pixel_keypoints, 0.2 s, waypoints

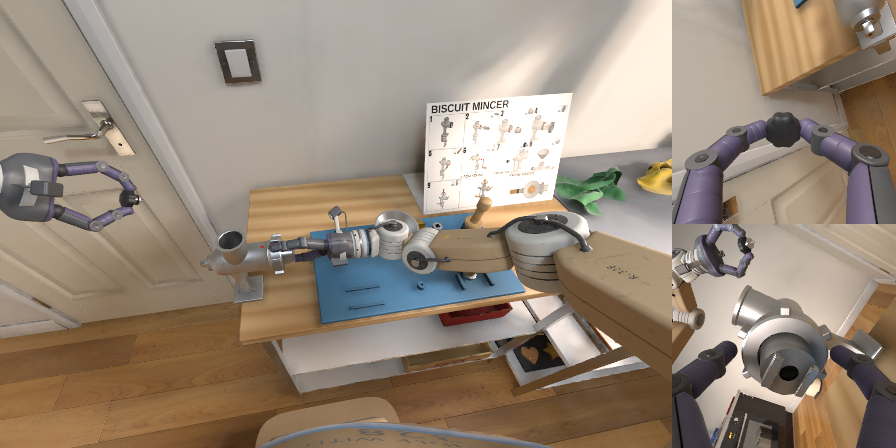R -113 61 546, -99 12 -11, -6 33 94, 82, tips 0 -50 146, 0 49 146. L -370 -44 472, 41 5 91, -8 100 -2, 23, tips 0 19 145, 0 -20 146. Base. Head -9 49. Camera 582, 0 -66 -75

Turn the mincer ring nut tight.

R502532500441537518446549484t500509500i500488500 L191442500289473500291449500t500476489i500535482 B500500500 E501500
